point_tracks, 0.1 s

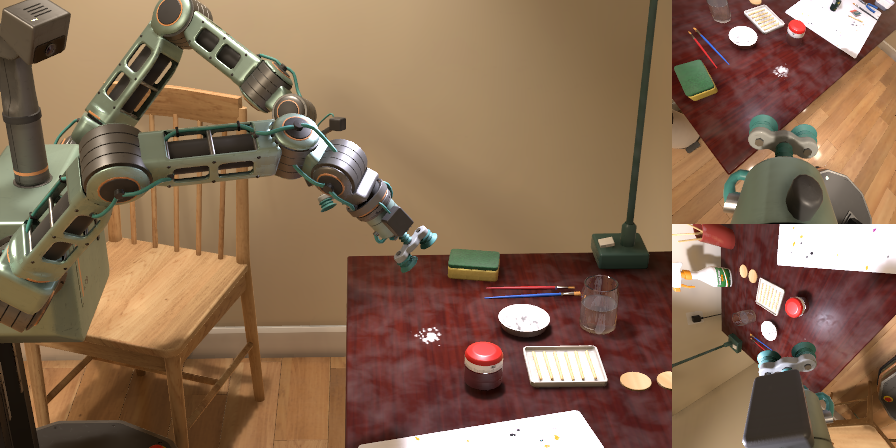R 128 45 1727, 65 67 37, -65 74 -20, 40. L 6 -36 2045, 44 88 -18, -80 29 -52, 40. Camera 1094, -3 -88 -46
0: (368.4, 199.6, 1.682)
1: (430.3, 237.6, 1.732)
2: (405.8, 266.5, 1.721)
10: (309.9, 146.2, 2.067)
11: (325.2, 207.9, 2.030)
12: (351.5, 198.5, 2.061)

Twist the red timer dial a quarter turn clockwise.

0: (382.4, 216.3, 1.709)
1: (440.2, 253.1, 1.766)
2: (421.3, 282.2, 1.741)
10: (306.5, 156.7, 2.061)
11: (324.8, 217.5, 2.021)
12: (350.4, 207.5, 2.054)
